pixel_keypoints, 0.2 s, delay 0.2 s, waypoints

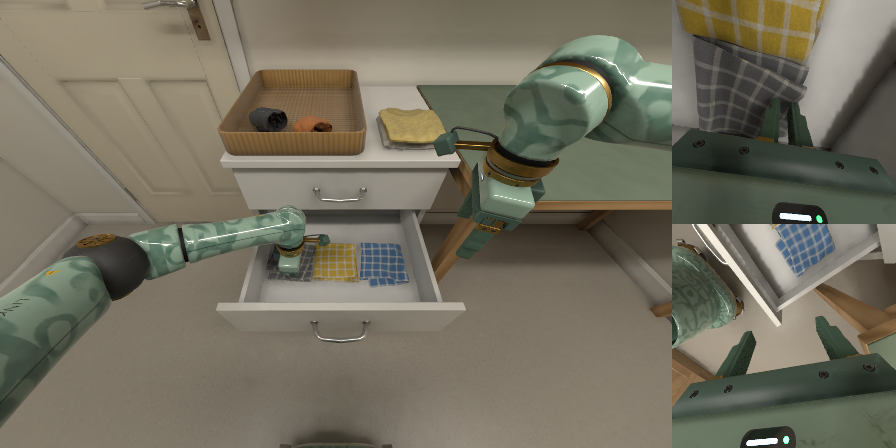R 219 10 378, -1 64 77, 35 -72 60, 80. L -122 137 656, -8 65 76, -1 76 -65, 12. Base. Head 0 50. Camera 1109, 0 -64 -77

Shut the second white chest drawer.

R671420496629543495629477497 L455534501457575502458561502 B500500500
